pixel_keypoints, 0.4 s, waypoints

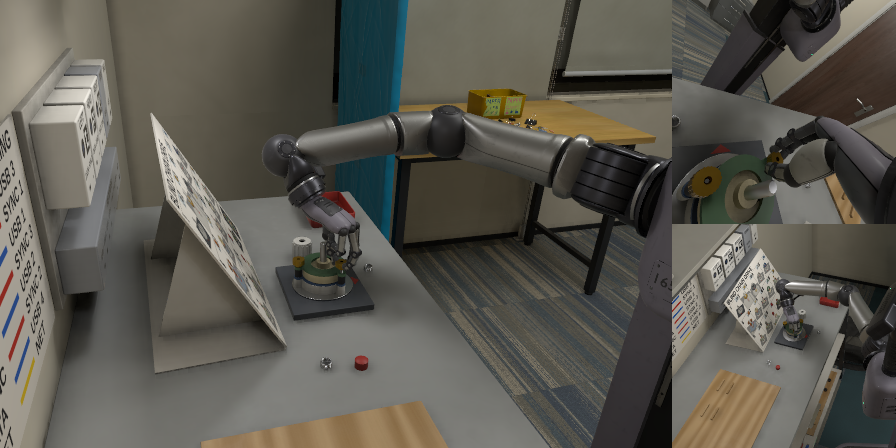R 12 61 945, 7 92 38, 81 16 -56, 11, tips 12 24 105, 20 47 106, 5 49 105, -9 36 47. Base. Camera 546, 4 -90 -43

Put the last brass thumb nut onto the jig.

R501456502502554499511558505t502512497i498492497m501496498r500500500 B500500500
